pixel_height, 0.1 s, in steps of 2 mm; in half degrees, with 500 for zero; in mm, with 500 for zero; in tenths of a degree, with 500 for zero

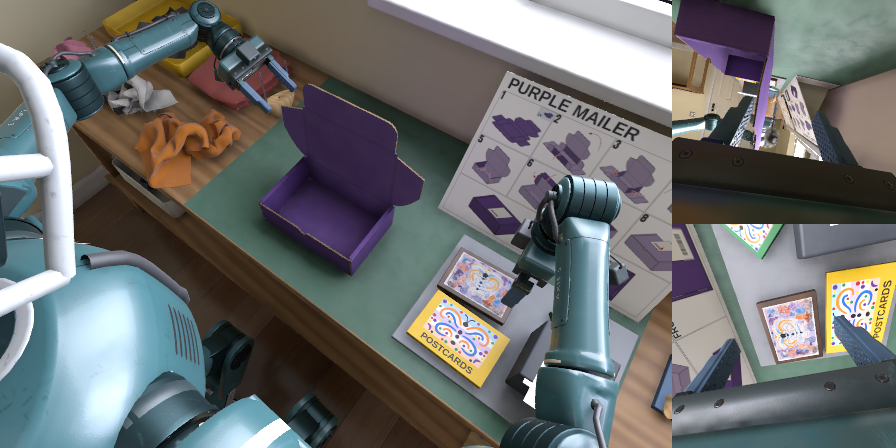R 291 634 284, 1 100 1, -58 1 -81, 110. L -144 589 677, 69 50 -53, 61 -1 79, 70. Base. Camera 1480, -3 85 52, 100 4 0

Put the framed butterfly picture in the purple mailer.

R512280403500500500500 L277095445 B500500500
